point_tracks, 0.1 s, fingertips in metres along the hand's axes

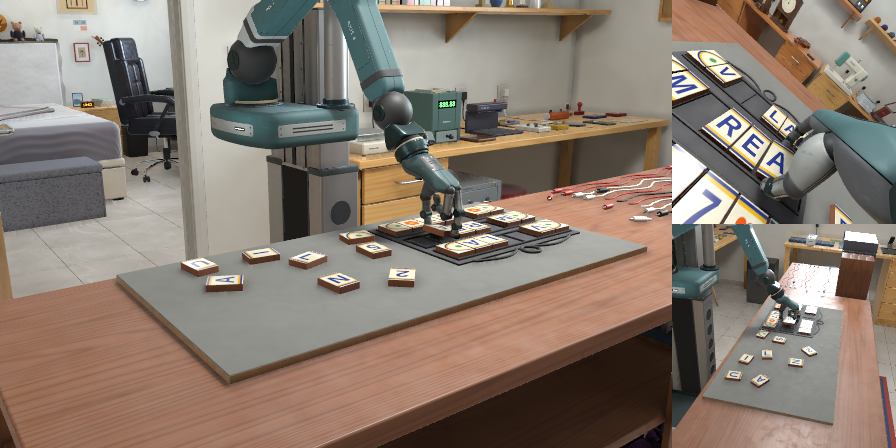R 198 4 1260, 5 95 30, 59 21 -78, 35, tips 16 12 124, 15 78 125, 7 45 63. Base. Camera 384, -1 -96 -27
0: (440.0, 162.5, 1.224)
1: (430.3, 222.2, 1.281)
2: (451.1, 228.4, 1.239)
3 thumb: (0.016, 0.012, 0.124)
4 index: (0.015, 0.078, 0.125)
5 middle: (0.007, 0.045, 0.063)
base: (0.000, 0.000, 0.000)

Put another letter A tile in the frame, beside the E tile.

0: (439.9, 165.3, 1.226)
1: (433.0, 225.7, 1.277)
2: (448.0, 230.2, 1.246)
3 thumb: (0.016, 0.019, 0.124)
4 index: (0.016, 0.070, 0.125)
5 middle: (0.007, 0.045, 0.064)
